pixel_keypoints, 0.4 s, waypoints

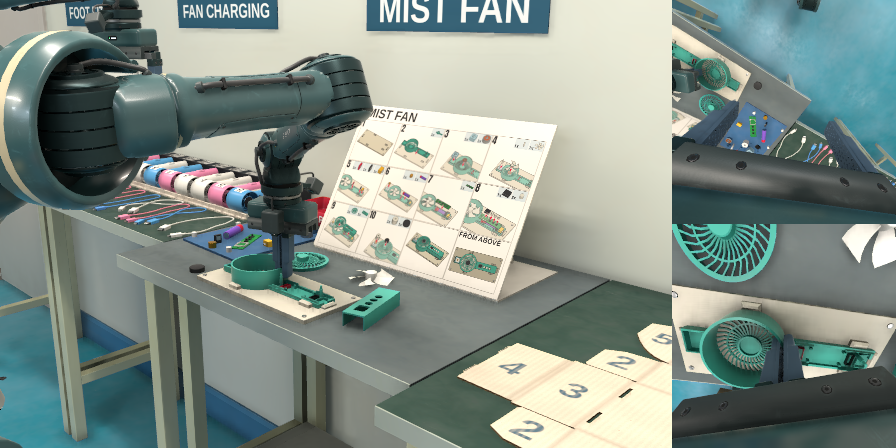R -89 78 1262, 0 96 28, 91 11 -39, 2. L -356 -210 1260, 1 96 28, -90 -11 42, 110. Base. Camera 452, 0 -96 -27

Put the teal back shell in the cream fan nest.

R445467499438565502457570497 L289209502265314501324319501
